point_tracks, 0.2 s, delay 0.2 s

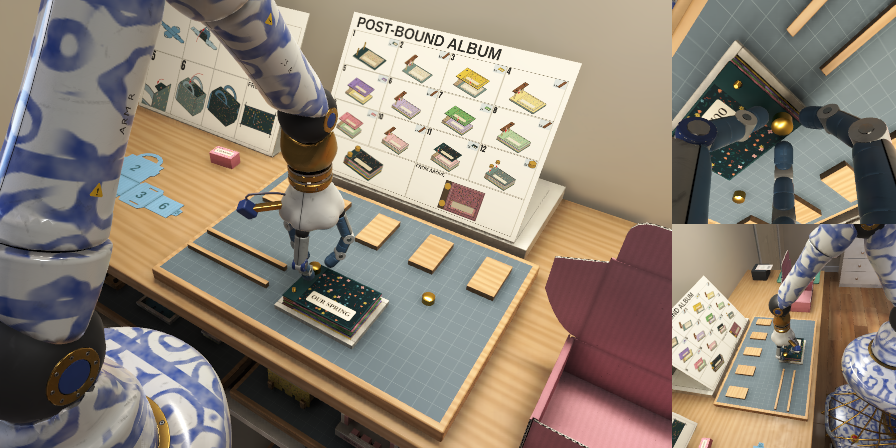R -33 56 862, 1 77 64, 32 -61 73, 31, tips 0 -24 147, 20 12 146, -20 11 146. Base. Camera 658, 0 -78 -63
0: (310.4, 196.8, 0.786)
1: (307.3, 271.3, 0.844)
2: (318.9, 249.3, 0.881)
3: (0.000, -0.024, 0.147)
4: (0.020, 0.012, 0.146)
5: (-0.020, 0.011, 0.146)
base: (0.000, 0.000, 0.000)

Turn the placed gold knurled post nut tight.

0: (310.5, 197.1, 0.786)
1: (322.3, 269.9, 0.846)
2: (304.4, 250.9, 0.879)
3: (0.000, -0.023, 0.147)
5: (-0.020, 0.012, 0.146)
